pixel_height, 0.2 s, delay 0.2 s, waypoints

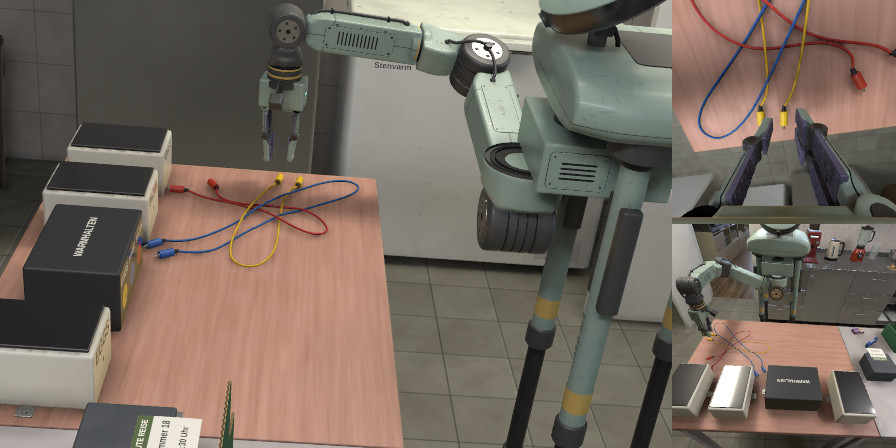R -42 783 1773, 0 100 0, -99 0 15, 28. Base. Camera 857, 4 47 88, 100 -8 0

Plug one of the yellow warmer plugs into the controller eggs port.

R278162047500499501500 B500500500
